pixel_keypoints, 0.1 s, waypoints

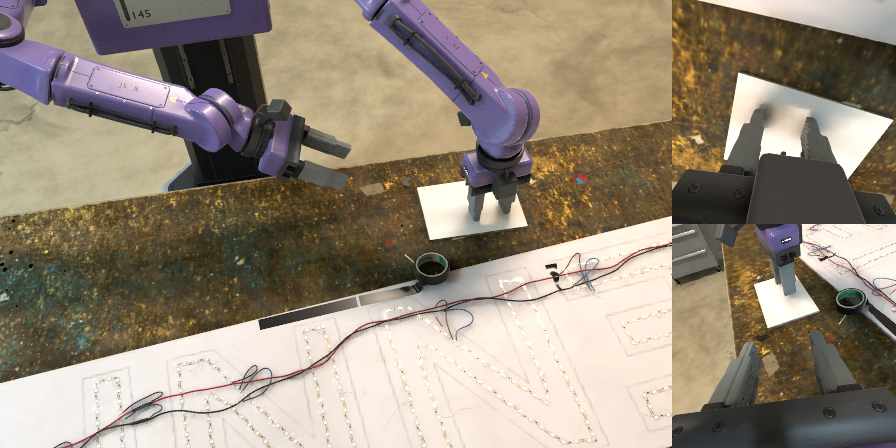R 6 -93 1148, 91 30 28, -8 81 -58, 53. L 250 -28 1189, 7 59 81, -97 24 -9, 41. Camera 978, -7 -59 -81

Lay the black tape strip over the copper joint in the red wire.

R432373499505383501501440499 L687387513659470509696456510
